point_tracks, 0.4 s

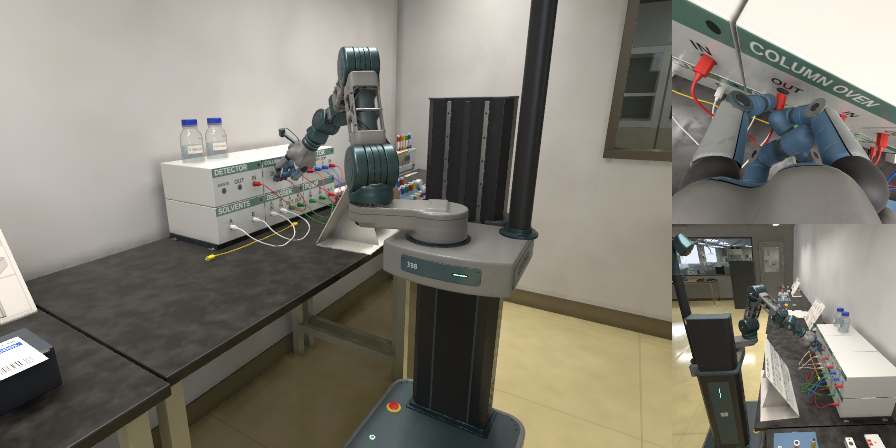R -177 -160 1464, -56 61 56, 73 5 68, 0, tips 0 -26 161, 3 0 151, 0 -13 138, 23 0 98. Base. Camera 1250, -2 -96 -29
0: (302.2, 152.7, 1.397)
1: (281.9, 176.6, 1.457)
2: (286.6, 177.3, 1.471)
3: (0.000, -0.026, 0.161)
4: (0.003, 0.000, 0.151)
5: (0.000, -0.013, 0.138)
6: (0.023, 0.000, 0.098)
base: (0.000, 0.000, 0.000)

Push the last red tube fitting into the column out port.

0: (301.2, 153.2, 1.396)
1: (281.5, 176.9, 1.459)
2: (286.2, 177.7, 1.472)
3: (0.000, 0.003, 0.146)
4: (-0.011, 0.000, 0.141)
5: (0.000, -0.006, 0.144)
